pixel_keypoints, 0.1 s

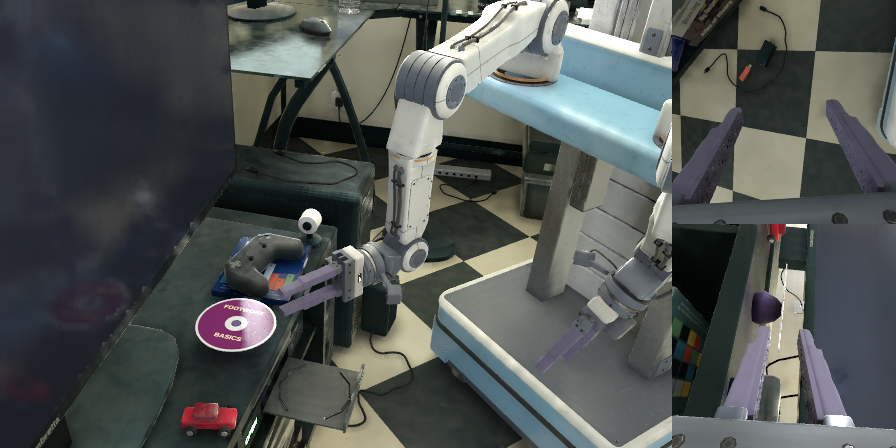R -76 119 972, -81 31 -49, 0 -84 -54, 26. L 360 219 1008, -46 73 51, 70 -5 71, 80. Camera 1167, 3 -85 -52

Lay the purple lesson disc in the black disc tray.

R500586494438640491438605491 L768626500
